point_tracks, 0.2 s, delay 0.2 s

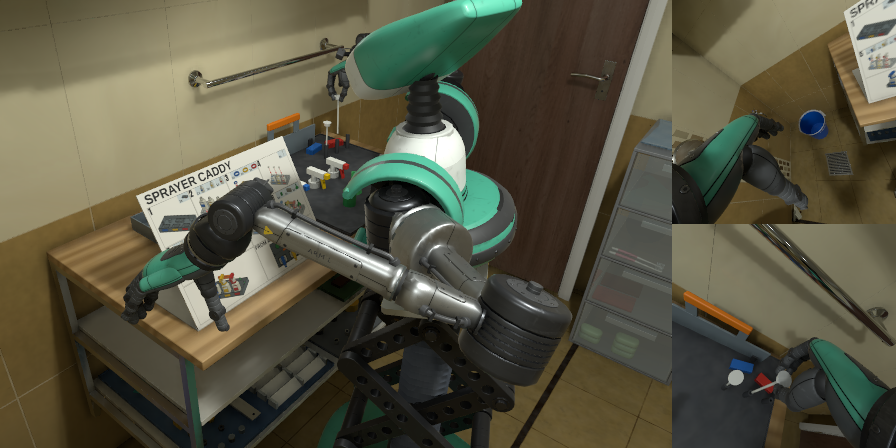R 8 -416 1828, -3 86 51, -70 -38 60, 13, tips 15 34 123, 23 61 124, 6 63 124, -10 42 56, -22 42 51. L -212 125 771, -3 86 51, 96 17 -22, 96, tips 15 12 123, 21 -106 124, 4 -106 125, -12 -107 122, -28 -104 102. Base. Camera 797, 4 -85 -52
0: (338.8, 59.3, 1.767)
1: (341.0, 97.5, 1.818)
2: (334.0, 95.0, 1.838)
3: (0.015, 0.034, 0.123)
4: (0.023, 0.061, 0.124)
5: (0.006, 0.063, 0.124)
6: (-0.010, 0.042, 0.056)
7: (-0.022, 0.042, 0.051)
10: (172.1, 240.8, 0.709)
11: (220.6, 322.4, 0.759)
12: (145.0, 305.2, 0.784)
13: (0.015, 0.012, 0.123)
14: (0.021, -0.106, 0.124)
15: (0.004, -0.106, 0.125)
16: (-0.012, -0.107, 0.122)
17: (-0.028, -0.104, 0.102)
base: (0.000, 0.000, 0.000)

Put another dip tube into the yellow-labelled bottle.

0: (338.8, 58.3, 1.766)
1: (339.6, 96.1, 1.820)
2: (335.3, 94.6, 1.833)
3: (0.016, 0.043, 0.121)
4: (0.022, 0.056, 0.123)
5: (0.006, 0.059, 0.123)
6: (-0.011, 0.043, 0.056)
7: (-0.021, 0.041, 0.052)
10: (172.2, 240.7, 0.709)
11: (220.6, 322.3, 0.759)
12: (145.0, 305.1, 0.784)
